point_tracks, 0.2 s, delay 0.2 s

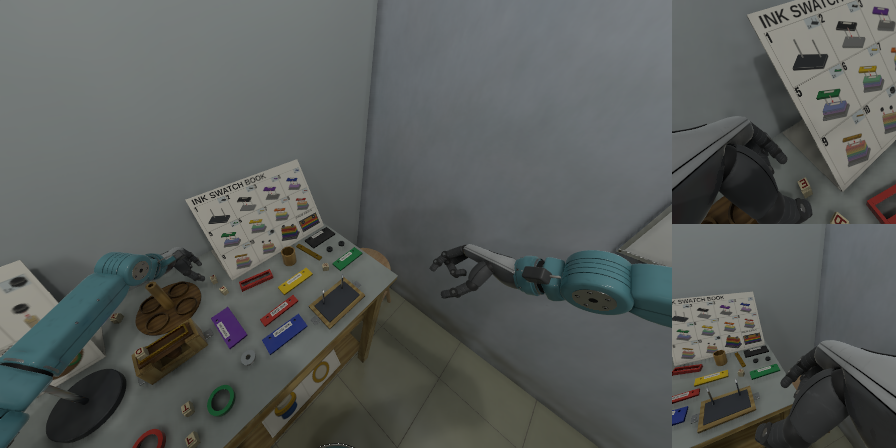R 227 119 485, -67 58 47, -2 -65 76, 34, tips 15 13 125, 15 80 125, 6 44 74. L -420 141 688, 36 57 74, 53 53 -67, 33, tips 15 -13 124, 15 -80 125, 6 -44 75. Base. Camera 654, 0 -76 -65
0: (495.9, 249.2, 0.428)
1: (445.0, 288.9, 0.464)
2: (435.6, 268.1, 0.505)
3: (0.015, 0.013, 0.125)
4: (0.015, 0.080, 0.125)
5: (0.006, 0.044, 0.074)
10: (162.1, 250.1, 0.600)
11: (199.4, 275.0, 0.670)
12: (197.3, 263.4, 0.706)
13: (0.015, -0.013, 0.124)
14: (0.015, -0.080, 0.125)
15: (0.006, -0.044, 0.075)
base: (0.000, 0.000, 0.000)

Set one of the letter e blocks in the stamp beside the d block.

0: (495.9, 249.1, 0.428)
1: (444.9, 288.9, 0.464)
2: (435.5, 268.0, 0.505)
4: (0.015, 0.080, 0.126)
5: (0.007, 0.044, 0.074)
10: (169.0, 256.2, 0.625)
11: (203.2, 279.7, 0.698)
12: (200.9, 268.0, 0.732)
13: (0.015, -0.014, 0.124)
15: (0.006, -0.044, 0.074)
